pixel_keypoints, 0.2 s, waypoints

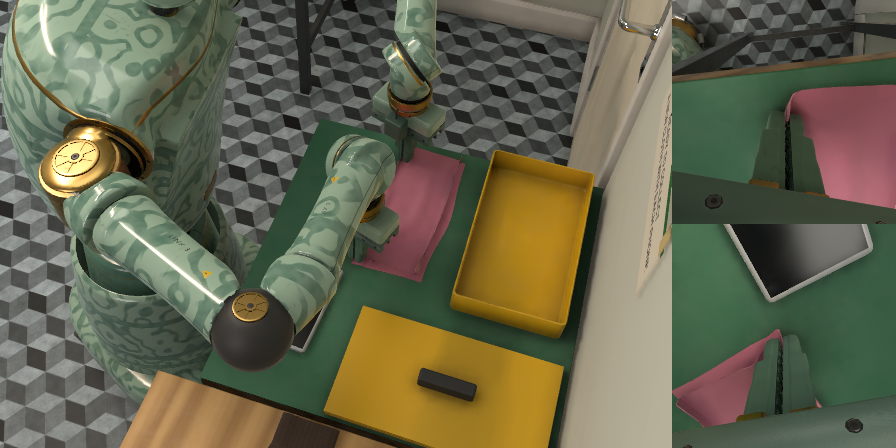R 34 43 1225, 0 58 82, -80 -49 35, 2. L 117 -121 1340, 2 57 82, 79 49 -37, 2. Camera 1041, 0 -57 -82

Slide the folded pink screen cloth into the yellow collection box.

R525467491530542491517530493 L575312492577392493564381494
